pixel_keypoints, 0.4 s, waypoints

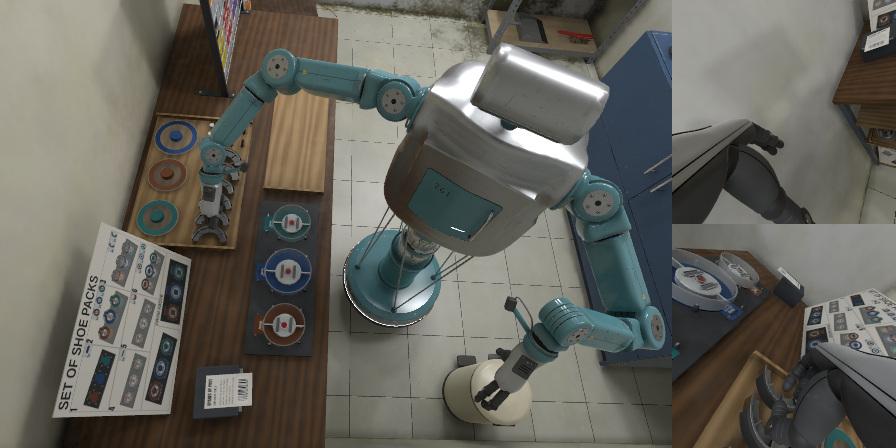R -354 -20 1202, -9 42 90, -19 89 -43, 7, tips 18 31 106, 18 63 108, 6 43 75. L 343 335 883, -9 42 90, 51 -76 40, 96, tips 15 12 123, 21 -106 124, 4 -106 125. Base. Camera 1176, 9 -42 -90

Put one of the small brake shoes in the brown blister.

R371447519380472515378479519t500500500i499500500m500500500 L680717500 B500500500
